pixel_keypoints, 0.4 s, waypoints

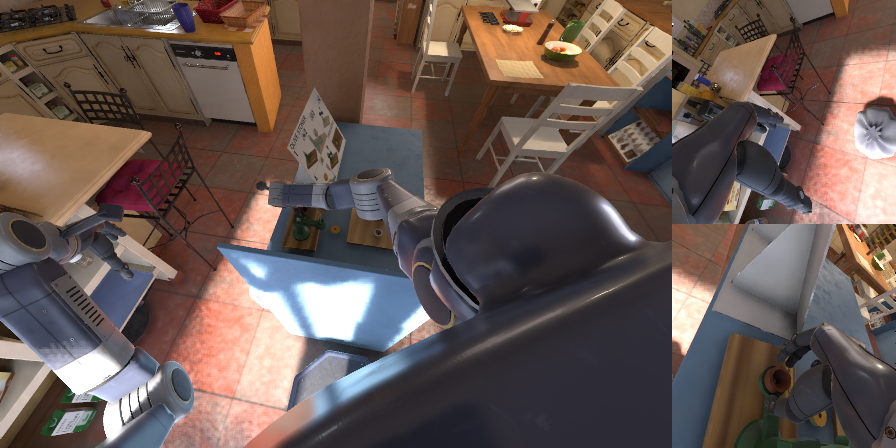R -122 -58 920, 0 56 83, 45 -74 50, 46, tips 15 16 124, 24 77 125, 6 78 126, -10 41 66, -21 39 60. L -452 62 505, 0 56 83, 58 67 -46, 96, tips 15 12 123, 21 -106 124, 4 -106 125, -13 -107 122, -28 -104 102. Base. Head -36 56. Camera 1662, 0 -56 -83

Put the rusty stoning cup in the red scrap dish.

R464444500464483503471469497t500508500i500492500m500492500r500500500l501500500 L235493500292573500282514500 B500500500 E500500
